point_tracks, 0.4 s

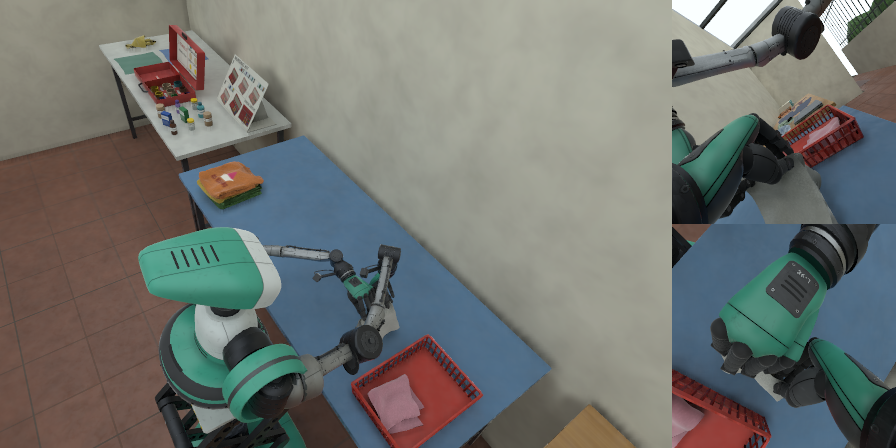R 172 282 1513, 31 93 18, -48 -1 88, 1, tips 15 36 125, 21 52 126, 2 52 125, -13 47 122, -28 49 109. L 97 314 1475, 30 94 18, -48 -2 88, 0, tips 15 -37 124, 21 -53 126, 4 -51 127, -13 -49 123, -27 -49 109. Base. Camera 1395, 7 -71 -70
0: (373.7, 272.0, 1.492)
1: (385.6, 303.7, 1.504)
2: (382.2, 302.6, 1.523)
3: (0.015, 0.036, 0.125)
4: (0.021, 0.052, 0.126)
5: (0.002, 0.052, 0.125)
6: (-0.013, 0.047, 0.122)
7: (-0.028, 0.049, 0.109)
10: (353.1, 282.9, 1.453)
11: (361.7, 314.2, 1.484)
12: (364.8, 315.4, 1.466)
13: (0.015, -0.037, 0.124)
14: (0.021, -0.053, 0.126)
15: (0.004, -0.051, 0.127)
16: (-0.013, -0.049, 0.123)
17: (-0.027, -0.049, 0.109)
base: (0.000, 0.000, 0.000)

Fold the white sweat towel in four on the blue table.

0: (373.3, 272.9, 1.497)
1: (385.1, 304.5, 1.509)
2: (381.8, 303.5, 1.527)
3: (0.021, 0.078, 0.102)
4: (0.018, 0.026, 0.113)
5: (0.005, 0.041, 0.119)
10: (352.7, 283.8, 1.457)
11: (361.2, 315.0, 1.488)
12: (364.3, 316.2, 1.470)
13: (0.020, -0.076, 0.103)
14: (0.019, -0.029, 0.114)
15: (0.005, -0.035, 0.118)
16: (-0.012, -0.043, 0.119)
17: (-0.027, -0.050, 0.109)
